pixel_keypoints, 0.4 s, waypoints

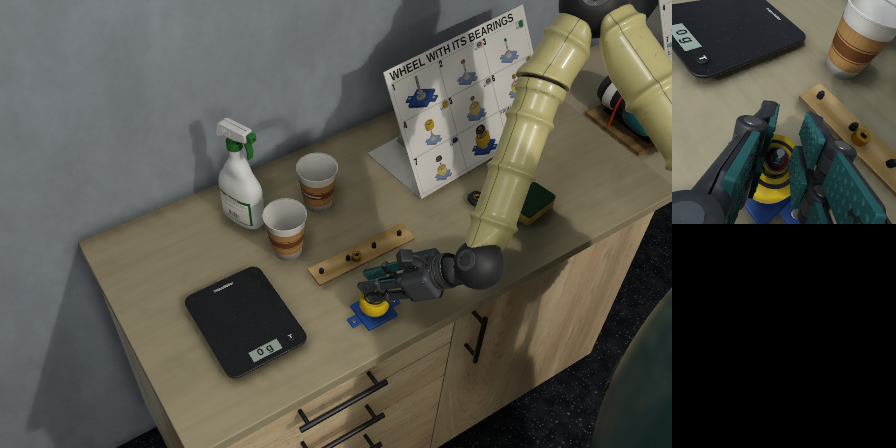R 74 116 1457, -74 20 64, 35 -70 63, 21. Base. Camera 1252, 0 -67 -75

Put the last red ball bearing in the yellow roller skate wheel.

R588576501533606499542576503 B500500500
